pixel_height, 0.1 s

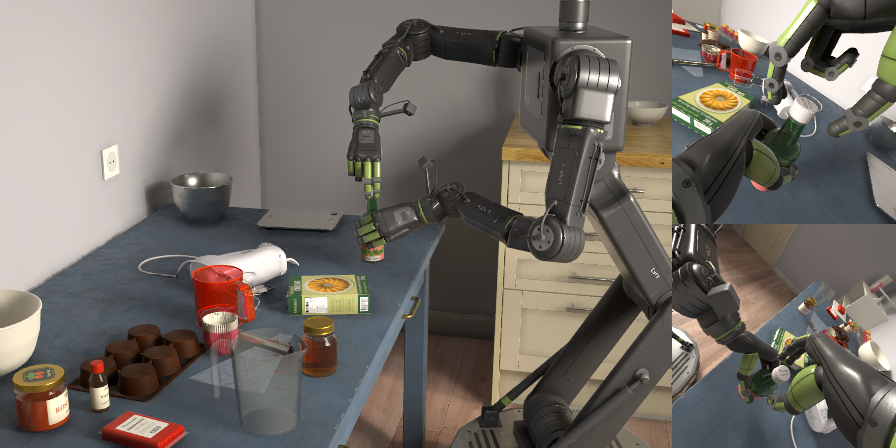R 79 552 2061, 1 100 1, -6 1 -100, 55, tips 15 11 124, 24 81 125, 6 82 125, -10 40 66, -22 39 60. L 66 647 2073, -55 50 67, 77 0 64, 32, tips 15 -19 124, 20 -64 125, 4 -69 125, -13 -74 121, -28 -70 109. Camera 753, 0 29 96, 100 1 0

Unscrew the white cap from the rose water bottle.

R372188202500519500499t500500500m500500500r500500499l501499500 L365226108500500500485t502459486i500521493m501513495r501505499l502503500
